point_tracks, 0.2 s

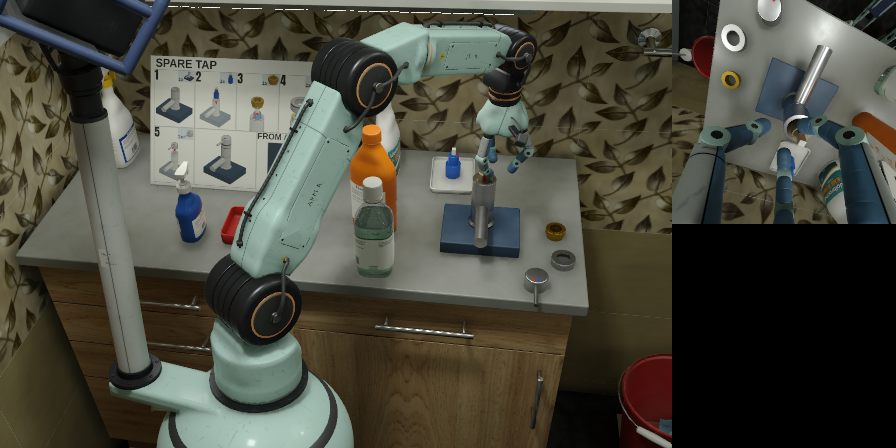R 319 -117 1501, 6 76 64, -95 -16 28, 36, tips 0 -26 146, 23 13 146, -23 13 146. Camera 1069, -6 -77 -64
0: (502.0, 111.5, 1.424)
1: (511.8, 165.7, 1.493)
2: (483.0, 161.8, 1.509)
3: (0.000, -0.026, 0.146)
4: (0.023, 0.013, 0.146)
5: (-0.023, 0.013, 0.146)

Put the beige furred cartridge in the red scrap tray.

0: (491.6, 105.1, 1.421)
1: (501.8, 160.5, 1.489)
2: (472.6, 155.4, 1.507)
3: (0.000, -0.027, 0.147)
4: (0.023, 0.013, 0.147)
5: (-0.023, 0.014, 0.147)
